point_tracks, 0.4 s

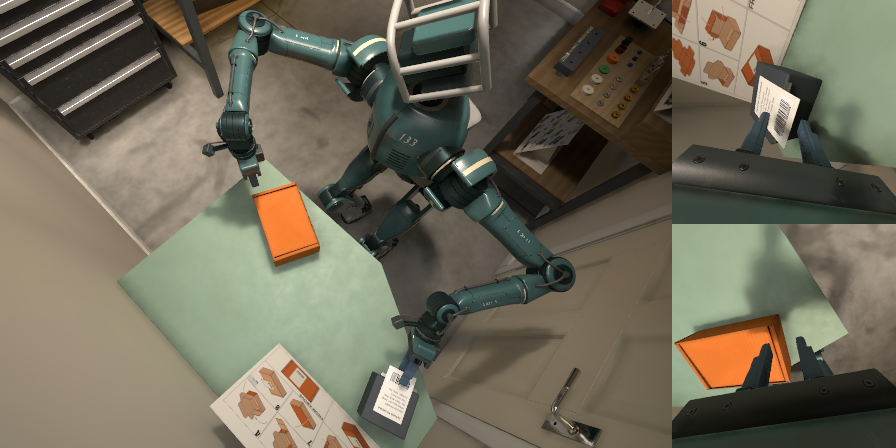R -240 -135 929, -5 43 90, -36 -85 39, 34. L 175 387 833, -39 89 25, 16 -20 97, 41. Base. Camera 981, 8 -34 -94
0: (242.9, 149.6, 0.821)
1: (254.2, 183.6, 0.919)
2: (249.3, 168.7, 0.940)
10: (424.3, 335.7, 0.804)
11: (402.5, 365.6, 0.862)
12: (403.4, 380.8, 0.804)
base: (0.000, 0.000, 0.000)

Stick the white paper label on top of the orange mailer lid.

0: (243.0, 149.5, 0.821)
1: (254.3, 183.6, 0.918)
2: (249.3, 168.7, 0.939)
10: (424.4, 335.5, 0.803)
11: (402.9, 370.2, 0.843)
12: (403.2, 375.4, 0.823)
